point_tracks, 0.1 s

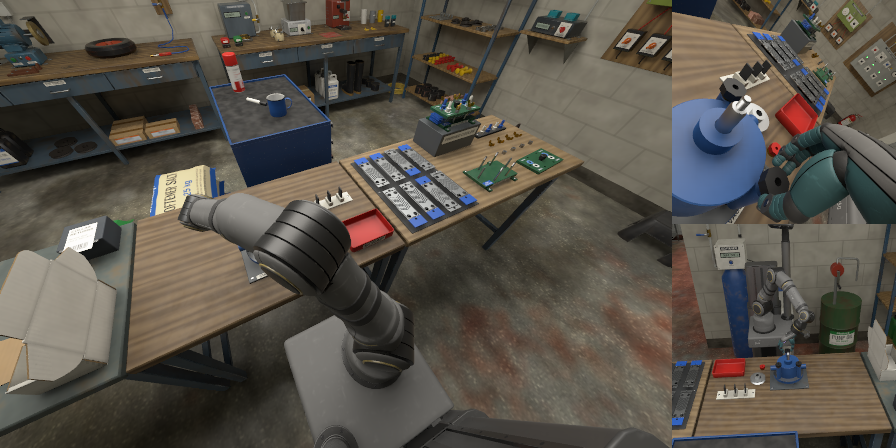R -189 48 639, -1 63 78, 88 -37 31, 31, tips 13 17 104, 20 60 106, 5 61 105. Base. Camera 660, 0 -63 -78
0: (257.7, 211.8, 0.546)
1: (259.9, 243.3, 0.631)
2: (277.1, 236.4, 0.647)
3: (0.013, 0.017, 0.104)
4: (0.020, 0.060, 0.106)
5: (0.005, 0.061, 0.105)
base: (0.000, 0.000, 0.000)

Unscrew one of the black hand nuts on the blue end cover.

0: (256.9, 212.2, 0.545)
1: (260.5, 241.7, 0.635)
2: (275.9, 238.7, 0.642)
3: (0.013, 0.019, 0.104)
4: (0.020, 0.054, 0.106)
5: (0.005, 0.056, 0.105)
